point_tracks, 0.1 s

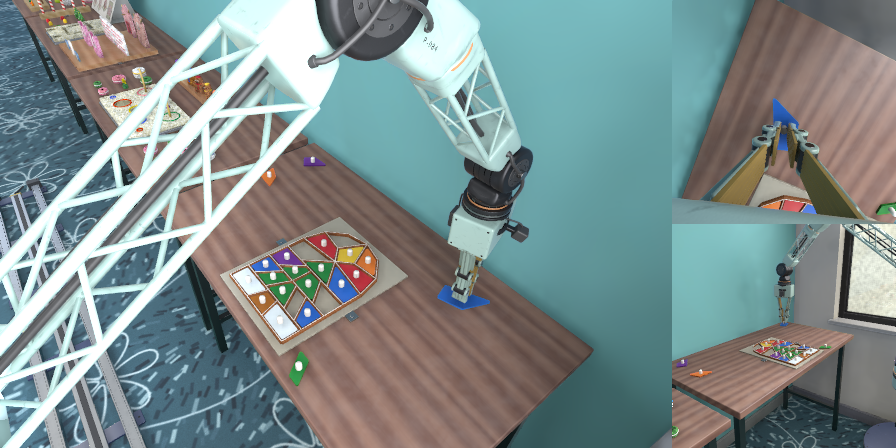R 286 145 998, 1 75 66, -60 54 -60, 13. Base. Camera 863, 0 -75 -66
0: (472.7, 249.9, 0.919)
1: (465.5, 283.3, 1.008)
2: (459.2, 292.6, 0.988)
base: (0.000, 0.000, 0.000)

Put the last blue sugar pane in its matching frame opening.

0: (447.3, 240.9, 0.938)
1: (442.0, 274.9, 1.027)
2: (435.1, 283.0, 1.008)
